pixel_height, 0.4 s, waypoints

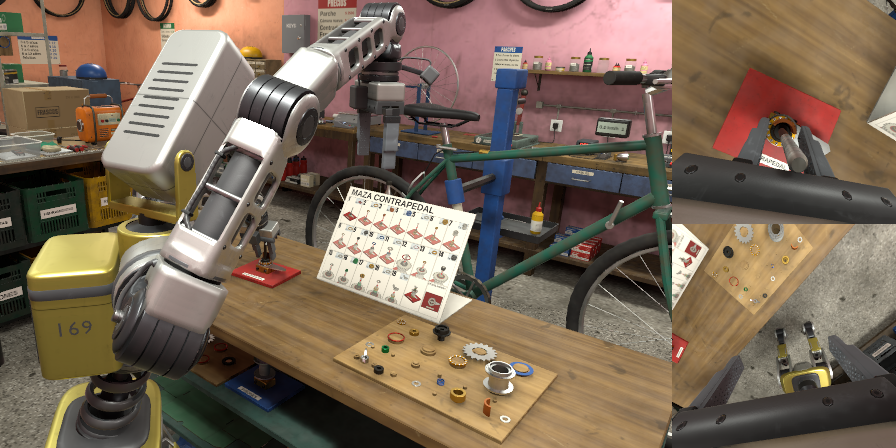R 72 164 905, 0 100 0, 29 0 -96, 110. L -195 592 1528, 14 92 36, 93 0 -37, 39. Base. Camera 661, 1 31 95, 100 -3 0

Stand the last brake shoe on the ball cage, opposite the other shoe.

R374154497 L265246093500500500500 B500500500
